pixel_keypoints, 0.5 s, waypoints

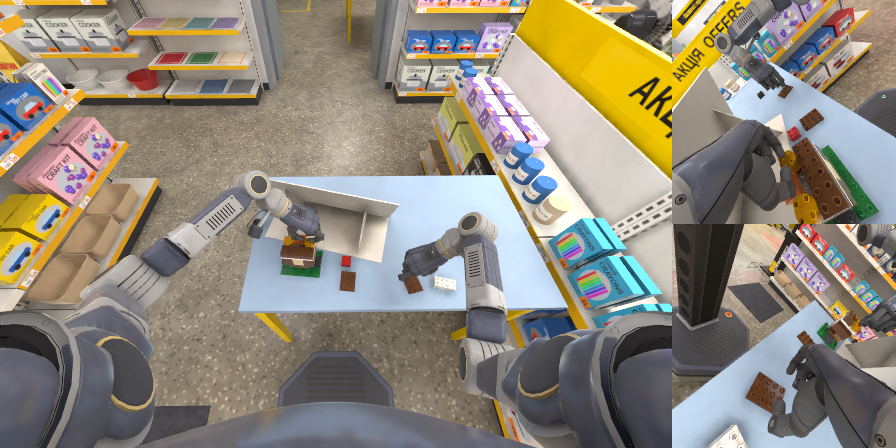R 239 162 743, 0 55 83, -97 21 -14, 25, tips 17 19 107, 16 75 108, 6 43 74, -10 41 66, -22 39 60. L -85 50 727, 1 56 83, -99 -10 7, 5, tips 17 -32 107, 18 -61 108, 7 -44 74, -10 -40 66, -21 -39 60. Base. Head 0 56. Camera 1512, 0 -56 -83

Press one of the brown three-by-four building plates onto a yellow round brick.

R589553501582576500571579501t500500500i500500500m500500500l500500500 L467489502469524501474524502t501495500i502510500m500500500r500500500l500500500 B500500500
